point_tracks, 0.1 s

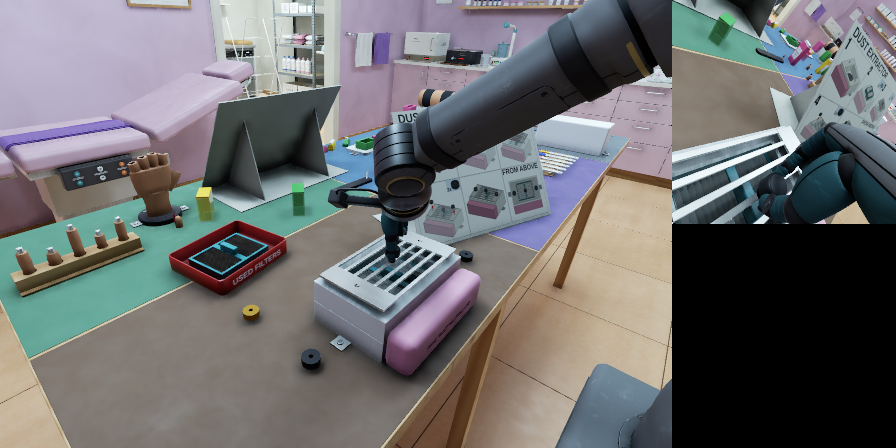R 90 39 592, -1 86 51, 30 -48 82, 10, tips 13 24 104, 13 54 106, 6 38 52. Base. Camera 428, 2 -88 -47
0: (399.7, 177.5, 0.530)
1: (390.4, 252.6, 0.579)
2: (393.7, 242.4, 0.604)
3: (0.013, 0.024, 0.104)
4: (0.013, 0.054, 0.106)
5: (0.006, 0.038, 0.052)
base: (0.000, 0.000, 0.000)

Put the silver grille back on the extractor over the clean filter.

0: (399.6, 181.1, 0.532)
1: (390.8, 253.8, 0.585)
2: (393.0, 246.9, 0.602)
3: (0.014, 0.036, 0.101)
4: (0.015, 0.042, 0.102)
